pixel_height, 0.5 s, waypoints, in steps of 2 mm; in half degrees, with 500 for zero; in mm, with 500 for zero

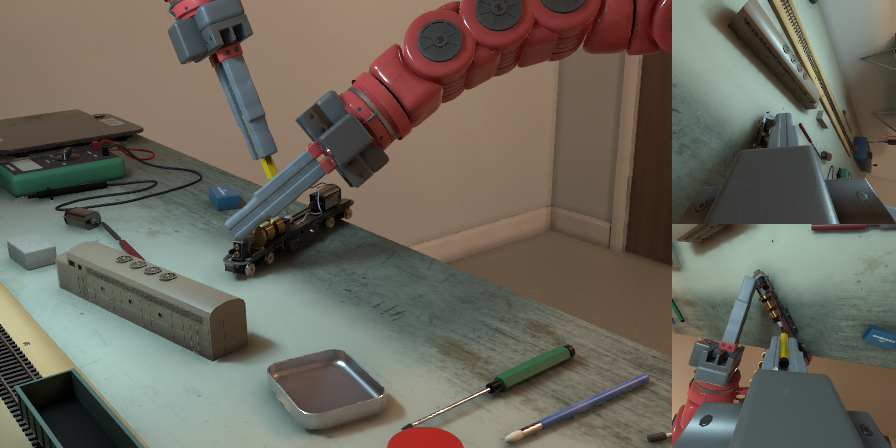R -78 191 804, 33 93 -16, -41 30 86, 10. L -90 240 712, -77 57 -27, -61 -78 11, 0. Camera 1140, -1 32 95, 100 3 0

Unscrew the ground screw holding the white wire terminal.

R261145474497494501491 L241225449500500500500
